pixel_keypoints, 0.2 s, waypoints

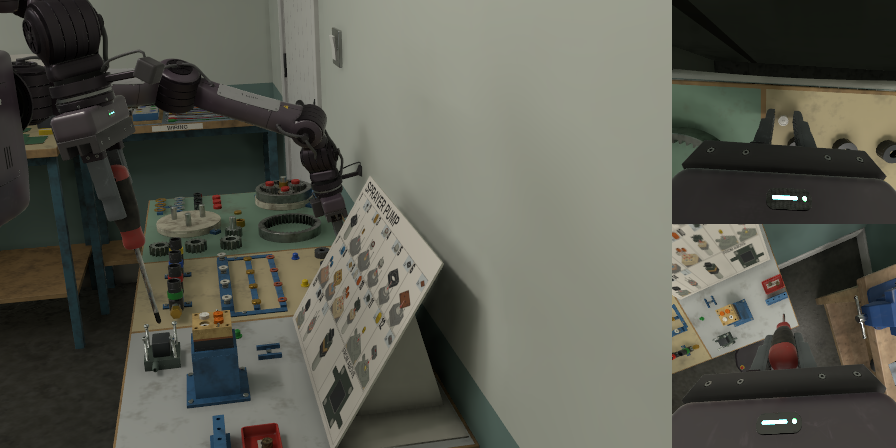R -255 -23 935, 23 93 29, -11 32 -94, 29. L 15 40 1777, 24 91 35, 14 32 -94, 26. Base. Camera 646, -3 -94 -33

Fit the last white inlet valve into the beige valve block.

R253322500289465486282472515 L492454500507530504505523497 B500500500
